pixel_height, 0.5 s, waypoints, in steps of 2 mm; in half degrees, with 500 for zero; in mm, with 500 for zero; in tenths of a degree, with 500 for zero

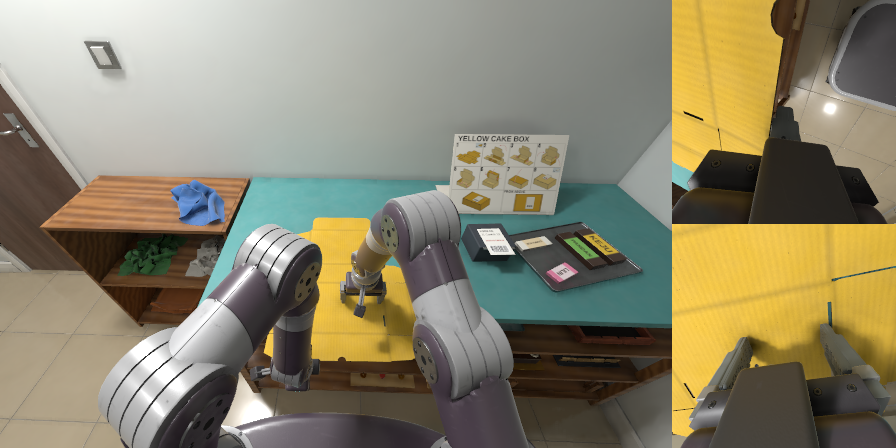R 74 728 452, 0 98 17, 100 0 -2, 94. L -82 770 274, 1 95 31, -2 31 -95, 0. Base. Camera 1545, 0 69 73, 100 0 0

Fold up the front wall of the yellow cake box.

R360299403500499500501 L302349415500500500501 B500500500
